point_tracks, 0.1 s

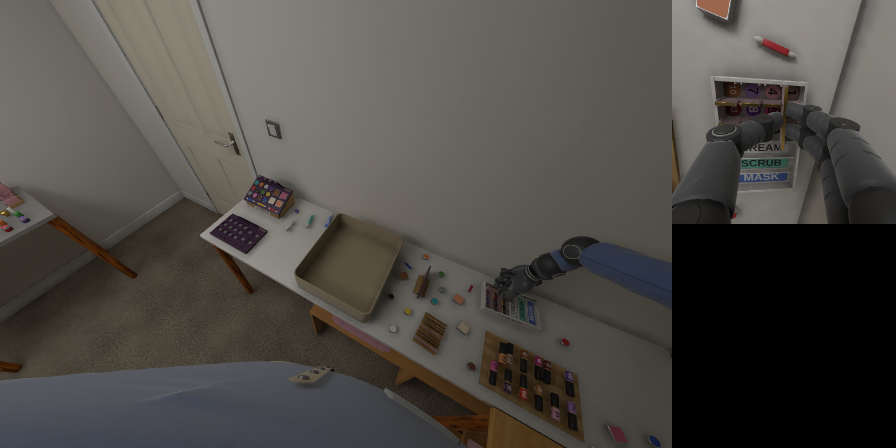R 698 277 948, -1 55 84, 41 -76 50, 0, tips 0 -11 176, 15 10 178, -15 10 178. Base. Camera 968, -1 -65 -76
0: (519.9, 278.9, 0.847)
1: (500.0, 290.7, 0.942)
2: (500.2, 286.5, 0.953)
3: (0.000, -0.011, 0.176)
4: (0.015, 0.010, 0.178)
5: (-0.015, 0.010, 0.178)
base: (0.000, 0.000, 0.000)

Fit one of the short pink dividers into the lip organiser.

0: (520.0, 279.0, 0.847)
1: (500.0, 290.8, 0.942)
2: (500.2, 286.5, 0.952)
3: (0.000, -0.002, 0.172)
4: (0.015, 0.001, 0.174)
5: (-0.015, 0.002, 0.174)
